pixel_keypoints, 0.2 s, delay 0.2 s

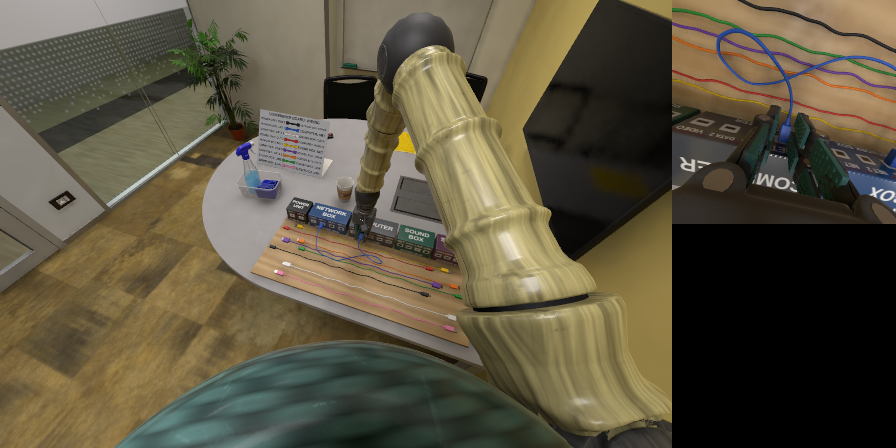R 107 44 1024, 0 66 75, -93 -28 24, 21. Camera 887, 0 -66 -75

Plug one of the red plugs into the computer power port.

R546489457547525452537514468
